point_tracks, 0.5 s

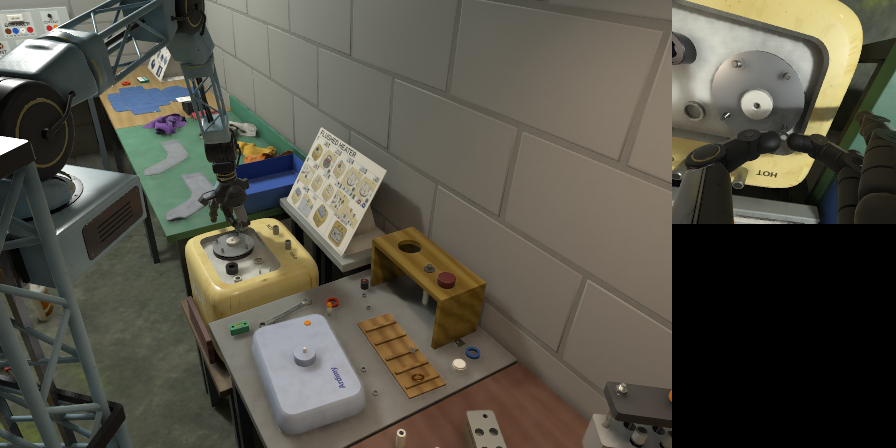R -318 10 1577, 5 83 56, -63 -41 66, 7, tips 0 -16 158, 30 100 173, 0 14 160, -30 101 173. Camera 878, 0 -85 -52
0: (229.2, 193.7, 1.510)
1: (237.7, 227.8, 1.568)
2: (233.5, 224.3, 1.586)
3: (0.000, -0.016, 0.158)
4: (0.030, 0.100, 0.173)
5: (0.000, 0.014, 0.160)
6: (-0.030, 0.101, 0.173)

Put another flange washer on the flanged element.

0: (229.7, 199.2, 1.519)
1: (237.6, 232.4, 1.579)
2: (234.5, 229.8, 1.592)
3: (0.000, -0.013, 0.157)
4: (0.030, 0.101, 0.173)
5: (0.000, 0.010, 0.158)
6: (-0.030, 0.101, 0.174)
